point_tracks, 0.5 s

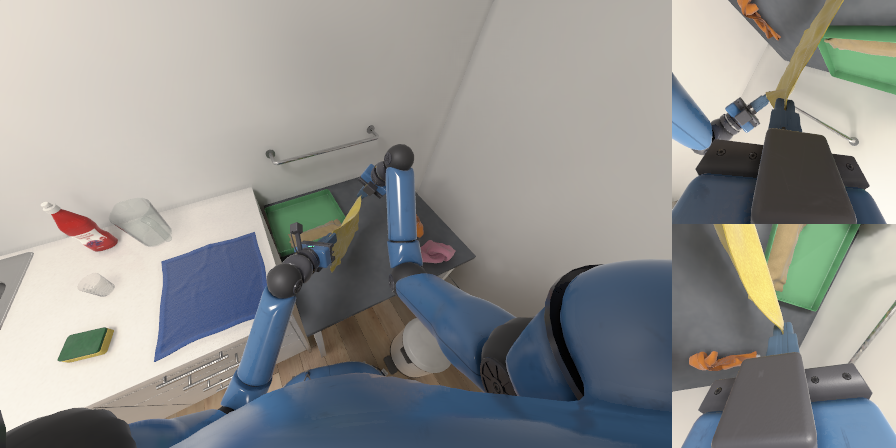R 92 -106 792, -34 30 89, -77 -63 -8, 2. L -13 44 675, 45 -36 82, -89 -5 46, 2. Base. Head -10 52. Camera 1611, 0 -61 -79
0: (378.3, 176.8, 0.684)
1: (363.4, 195.1, 0.793)
2: (358.7, 191.1, 0.791)
10: (309.0, 256.9, 0.577)
11: (327.4, 237.3, 0.681)
12: (333.8, 237.8, 0.670)
base: (0.000, 0.000, 0.000)
head: (-0.176, 0.909)

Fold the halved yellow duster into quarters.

0: (378.3, 176.8, 0.684)
1: (363.6, 195.2, 0.793)
2: (358.5, 191.0, 0.791)
10: (309.0, 256.9, 0.577)
11: (327.1, 237.2, 0.681)
12: (334.2, 237.9, 0.670)
